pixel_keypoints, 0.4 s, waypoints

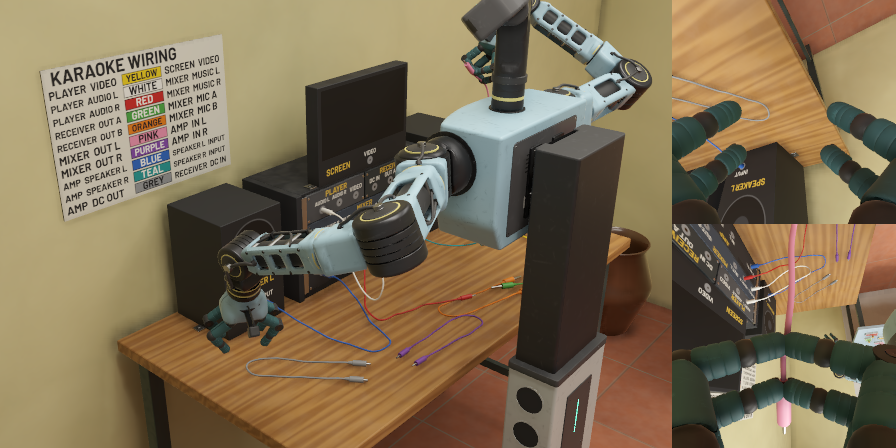R 333 -339 1935, -53 85 1, 54 34 -77, 0, tips 19 -5 108, 19 6 108, -19 6 107, -19 -7 107. L -174 217 1515, -8 75 66, -95 13 -27, 57, tips 19 36 119, 19 -37 119, -19 -37 119, -19 36 119. Base. Camera 1015, -1 -91 -41

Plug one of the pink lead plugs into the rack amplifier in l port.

R663221497634283497639286497t500506496i500491494m500494495r500507495 L407606500386677500428666500t500500500i500500500m500499501r500500500 B500500500
